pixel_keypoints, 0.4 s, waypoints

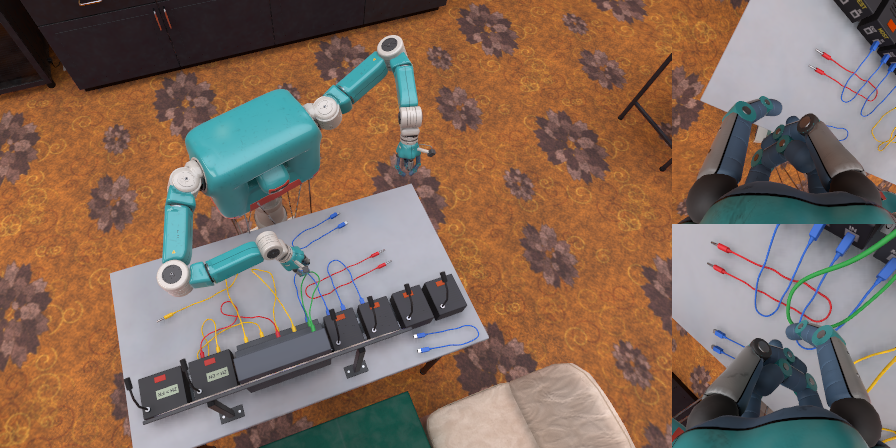R -101 146 1590, 49 37 79, -87 28 40, 0, tips 0 18 95, 12 0 123, 0 -16 67, -12 0 123. L 254 -182 1647, 5 79 62, 15 60 -78, 0, tips 0 -18 96, 12 0 123, 0 16 67, -12 0 123. Base. Camera 1659, 1 -47 -88

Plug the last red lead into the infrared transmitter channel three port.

R489539539508546541504550540t500505490i500500500m500500508r500500500 L571378500t500495490i500500499m500500509r501500499 B500500500
